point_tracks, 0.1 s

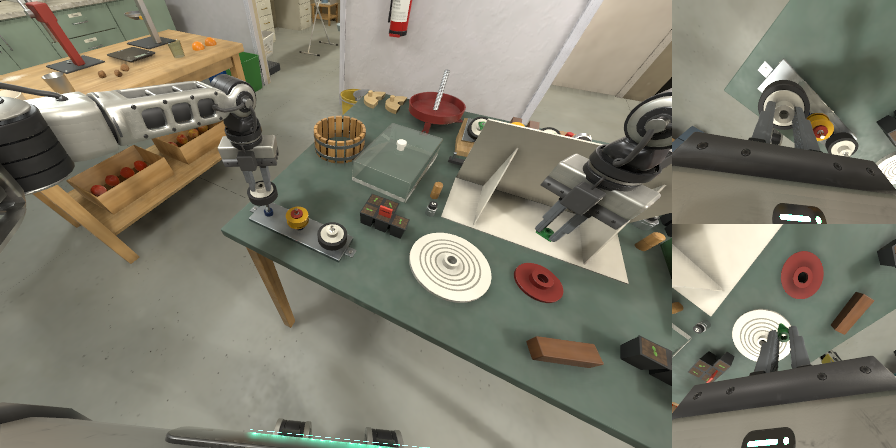R 385 10 442, 0 64 77, 52 66 -54, 16. L -184 -94 602, 0 64 77, 100 -3 3, 25. Base. Camera 518, 0 -64 -77
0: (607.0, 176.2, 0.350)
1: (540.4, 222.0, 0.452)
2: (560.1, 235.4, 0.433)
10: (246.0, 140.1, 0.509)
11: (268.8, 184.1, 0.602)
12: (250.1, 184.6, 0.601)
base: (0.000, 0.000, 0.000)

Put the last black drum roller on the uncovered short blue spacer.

0: (607.2, 176.2, 0.350)
1: (544.6, 224.9, 0.448)
2: (555.7, 232.4, 0.437)
10: (247.5, 144.9, 0.518)
11: (264.6, 187.7, 0.610)
12: (256.5, 187.9, 0.610)
